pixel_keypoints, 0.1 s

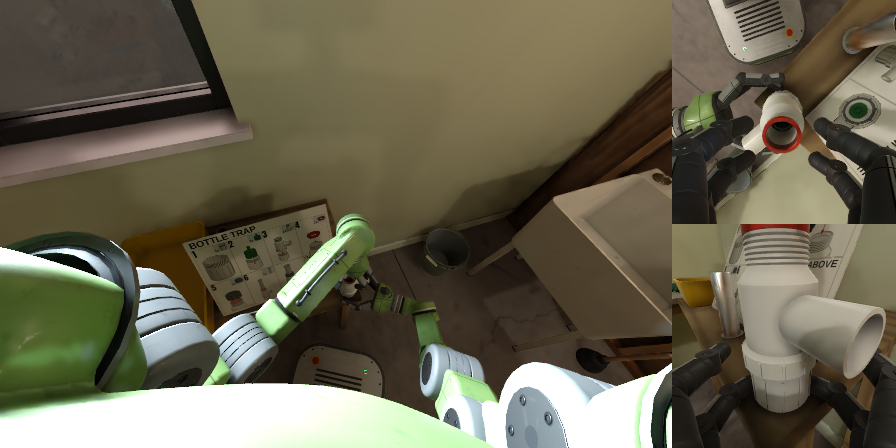R 48 222 857, -92 -24 31, 37 -79 48, 98, tips 19 -56 146, 18 58 146, -18 29 144, -18 -35 147. L 41 156 752, 0 52 85, -87 -43 26, 54, tips 18 35 147, 18 -36 146, -18 -35 146, -18 33 146. Base. Camera 1674, 0 -53 -85

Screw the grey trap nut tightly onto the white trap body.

R546610500508615503518573498t500499500i500500500m500455478r500551475 L513545459499559468524578467t500502500i500499500m500498500r500503500 B500500500
